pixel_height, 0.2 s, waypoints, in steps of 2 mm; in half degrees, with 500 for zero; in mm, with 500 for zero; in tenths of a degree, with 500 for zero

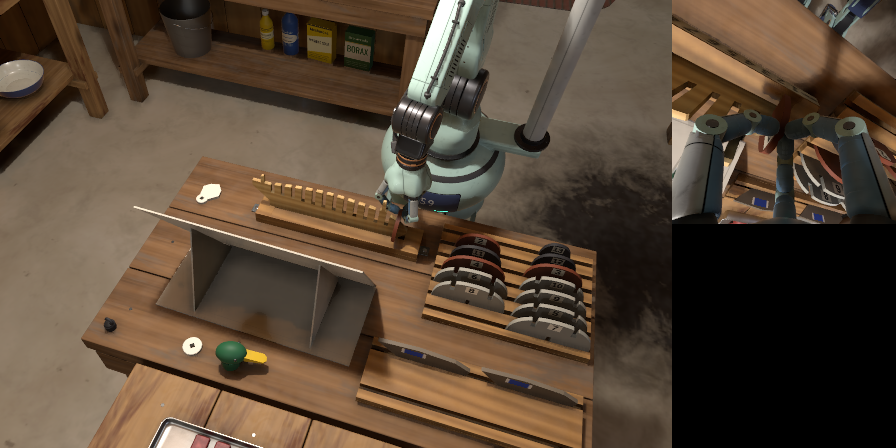R 162 933 795, 0 100 -6, 96 -1 -29, 6, tips 0 -14 133, 7 6 132, -7 6 131. Base. Camera 1882, 1 77 63, 100 -2 0

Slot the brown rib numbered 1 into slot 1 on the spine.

R401217468500500500494t500511492i496492495m501492497 B500500500
